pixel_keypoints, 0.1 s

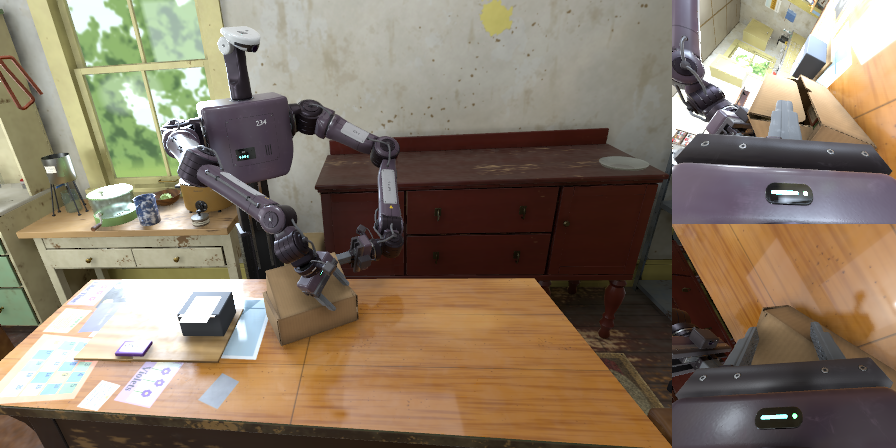R 4 189 1106, 54 64 55, -46 77 -44, 68. L -16 113 1214, -91 23 -35, -7 73 68, 0. Base. Camera 743, -7 -90 -42

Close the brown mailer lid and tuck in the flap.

R477565506507588505493624506 L529543505494564507494554504
